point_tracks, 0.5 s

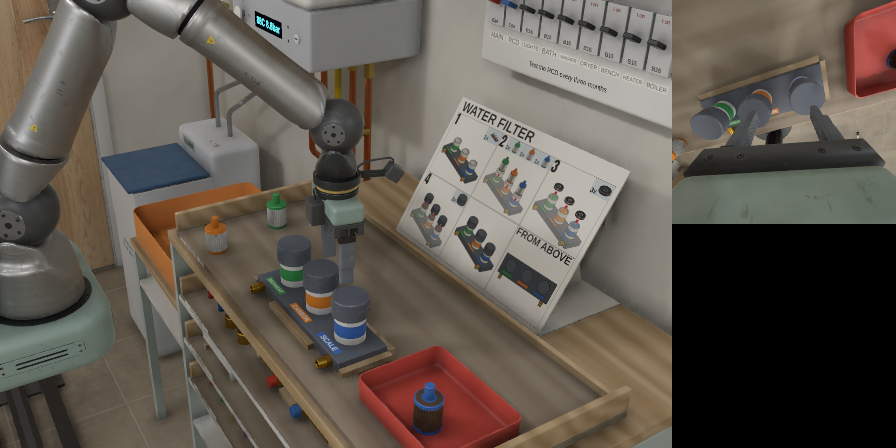R 2 59 1177, 1 88 47, 31 44 -84, 74. Camera 752, 0 -88 -47
0: (336.0, 191.1, 1.121)
1: (327.3, 246.8, 1.216)
2: (346.2, 276.5, 1.137)

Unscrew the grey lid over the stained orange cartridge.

0: (318.8, 179.5, 1.164)
1: (308.7, 234.8, 1.258)
2: (331.4, 261.5, 1.182)
